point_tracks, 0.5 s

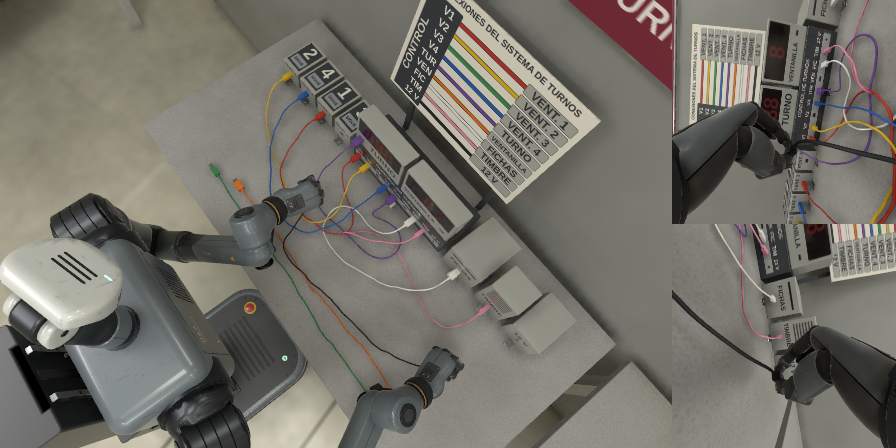R 271 339 1026, 64 33 70, 38 -92 9, 0, tips 13 34 122, 24 55 124, 6 45 63, -14 43 56. L -63 -90 1078, 8 -46 88, -96 20 19, 0, tips 13 -36 123, 24 -57 125, 6 -45 63, -14 -43 56. Base. Camera 1982, 0 -30 -95
0: (424.8, 361.3, 0.943)
1: (448.5, 370.8, 1.025)
2: (451.5, 362.8, 1.027)
3: (0.013, 0.034, 0.122)
4: (0.024, 0.055, 0.124)
5: (0.006, 0.045, 0.063)
6: (-0.014, 0.043, 0.056)
10: (302.6, 207.3, 0.972)
11: (305.7, 187.4, 1.080)
12: (313.3, 185.6, 1.077)
13: (0.013, -0.036, 0.123)
14: (0.024, -0.057, 0.125)
15: (0.006, -0.045, 0.063)
16: (-0.014, -0.043, 0.056)
base: (0.000, 0.000, 0.000)

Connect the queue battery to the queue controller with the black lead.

0: (458.7, 371.3, 0.933)
1: (478.3, 367.0, 1.026)
2: (478.3, 358.3, 1.028)
3: (0.019, 0.053, 0.116)
4: (0.022, 0.036, 0.115)
6: (-0.013, 0.042, 0.056)
10: (342.7, 238.0, 0.983)
11: (352.8, 217.4, 1.090)
12: (360.5, 218.2, 1.084)
13: (0.019, -0.055, 0.116)
14: (0.022, -0.037, 0.116)
16: (-0.013, -0.042, 0.057)
